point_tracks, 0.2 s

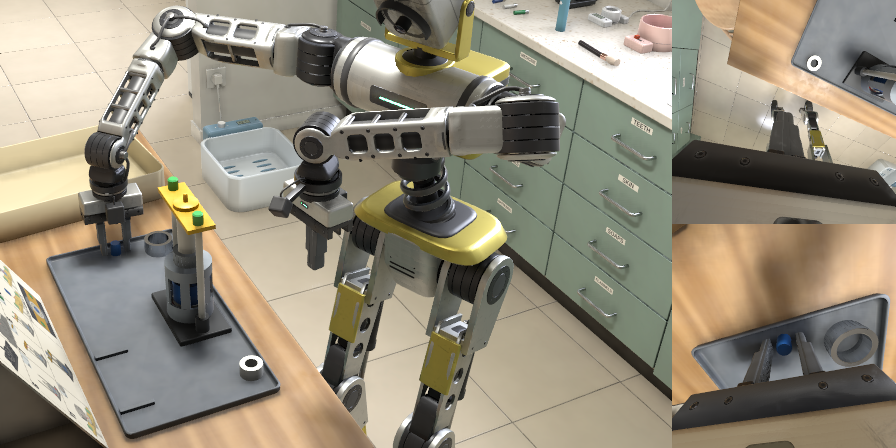R -429 43 1846, -4 84 53, 91 -19 36, 33. L -31 55 1453, -3 85 53, -62 -43 65, 0. Camera 1909, 4 -84 -54
0: (108.8, 191.8, 1.782)
1: (100.6, 247.7, 1.836)
2: (127.8, 242.4, 1.856)
10: (316.8, 191.0, 1.389)
11: (310.9, 256.0, 1.459)
12: (318.9, 261.9, 1.446)

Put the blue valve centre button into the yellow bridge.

0: (108.8, 191.8, 1.782)
1: (105.5, 246.8, 1.840)
2: (123.0, 243.3, 1.852)
10: (316.7, 191.0, 1.389)
11: (310.8, 255.9, 1.459)
12: (318.8, 261.8, 1.446)
